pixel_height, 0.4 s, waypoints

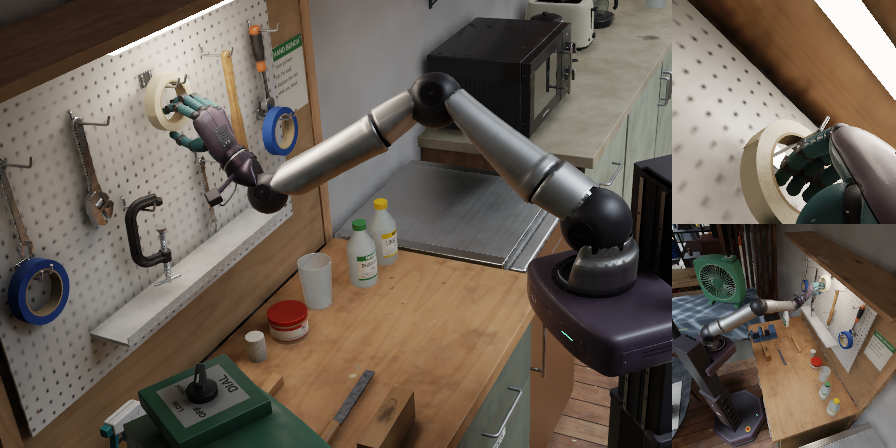R -366 601 1599, -81 0 59, 0 -100 0, 34, tips 15 22 124, 21 71 125, 4 71 125, -12 71 121, -27 73 109. Camera 1213, -4 47 88, 100 9 0

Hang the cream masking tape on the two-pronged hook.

R201126609500500500536t500483500i500519500m500519500r500519500l500517500
